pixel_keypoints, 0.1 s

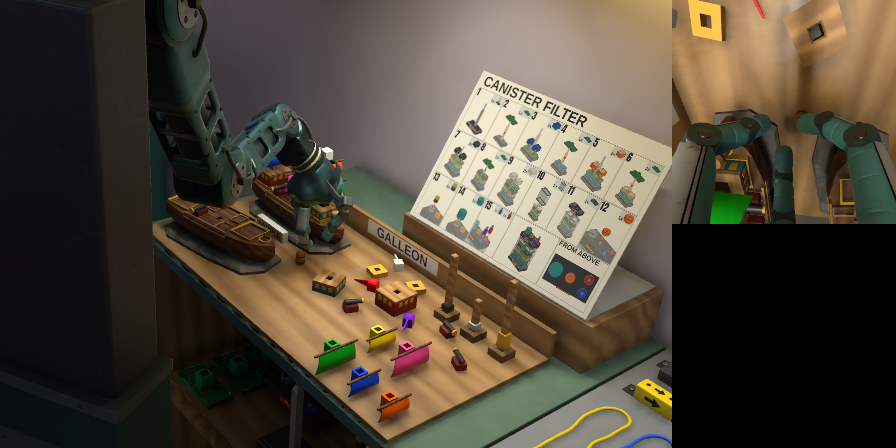R -42 19 1702, -3 81 58, -99 5 -12, 30, tips 0 -23 152, 20 12 152, -20 12 152. Base. Camera 1705, 6 -88 -48

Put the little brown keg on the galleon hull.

R475429499480511498456510498t500500500i500500500m500500500 B500500500
